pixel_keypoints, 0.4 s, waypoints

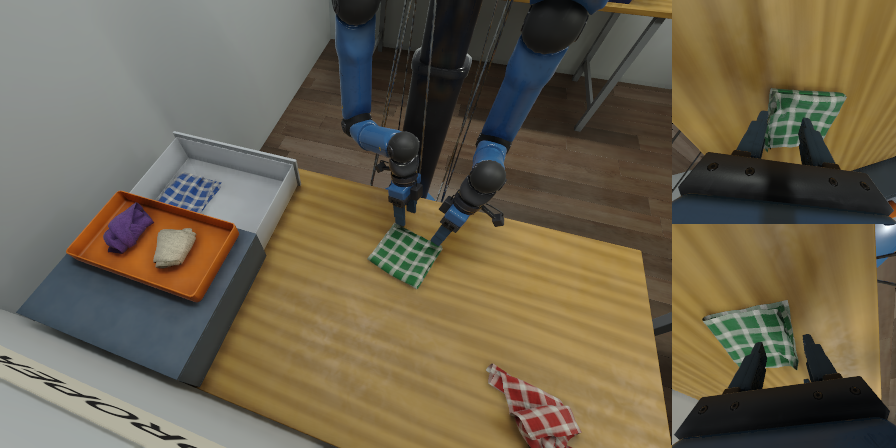R 204 -27 961, 17 73 67, 62 -61 50, 52. L 292 30 920, -24 62 75, -58 52 -62, 44. Base. Camera 885, -4 -54 -84

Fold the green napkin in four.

R567434493563494497574474492 L626470496599522497606506493 B500500500
